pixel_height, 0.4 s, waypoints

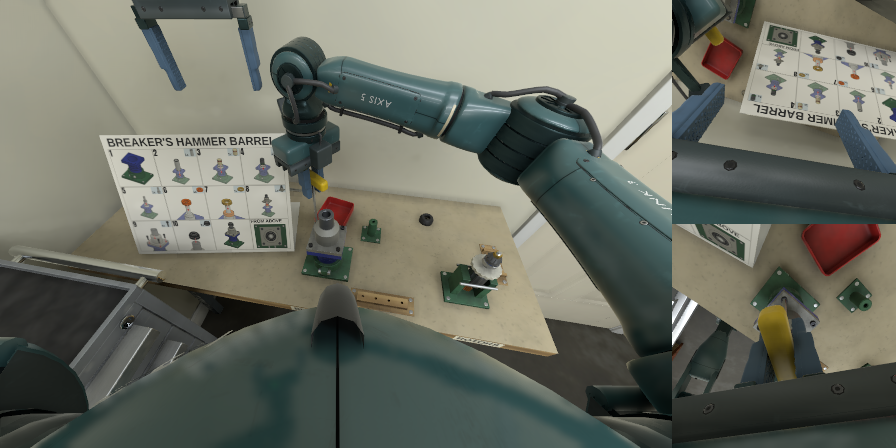R -48 310 355, 0 100 1, 72 -1 69, 17. L -182 126 393, 0 100 0, -100 0 0, 110. Base. Head 0 50. Camera 534, 0 77 64, 100 0 0

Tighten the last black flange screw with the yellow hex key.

R312188222500604501483 L216080407 B501500500 E500499
